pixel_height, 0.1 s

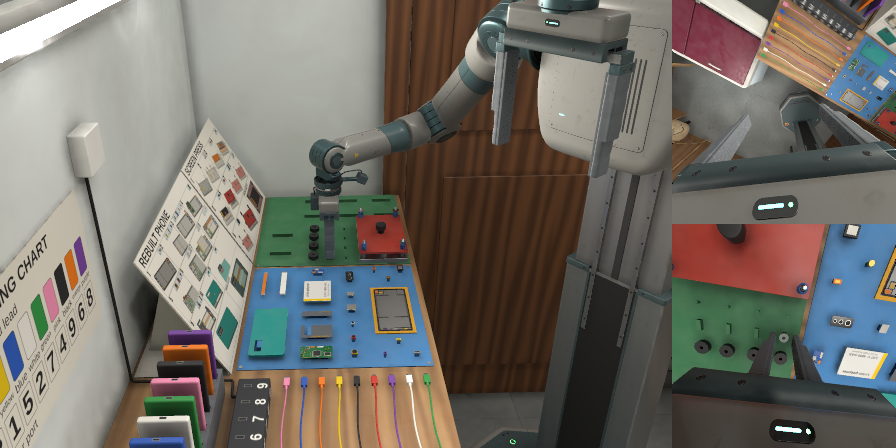R -28 817 1435, 0 100 0, 3 0 -100, 30. L 253 281 736, 0 100 0, -62 0 79, 128. Base. Camera 843, -1 46 89, 100 2 0

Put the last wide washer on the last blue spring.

R329252019500500500500 L546148562500500500500 B500500500
